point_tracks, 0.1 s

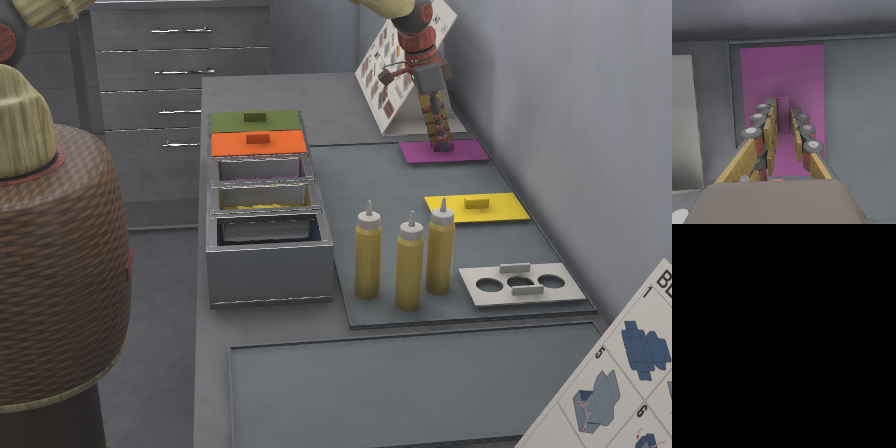R 220 -177 1843, 27 83 49, 13 47 -87, 15. Base. Camera 749, 1 -88 -47
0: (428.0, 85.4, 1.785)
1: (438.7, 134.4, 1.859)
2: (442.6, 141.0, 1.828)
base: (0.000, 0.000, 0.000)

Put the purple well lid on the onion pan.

0: (426.3, 77.6, 1.774)
1: (437.9, 127.7, 1.845)
2: (441.0, 133.0, 1.820)
